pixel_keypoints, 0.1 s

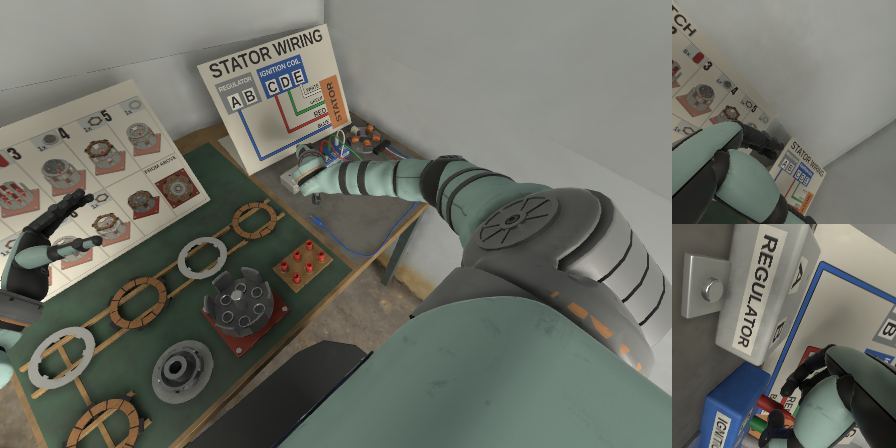R -45 -201 835, 50 -34 80, -81 -51 29, 9, tips 14 24 90, 15 53 91, 5 38 53. L -336 -8 405, 78 -58 22, 60 62 -50, 81, tips 13 10 103, 18 -89 104, 3 -89 105. Base. Camera 634, 5 -56 -83

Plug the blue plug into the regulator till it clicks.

R454406471484400477478394474t500501500i499502500m500500504 L160571500 B500500500
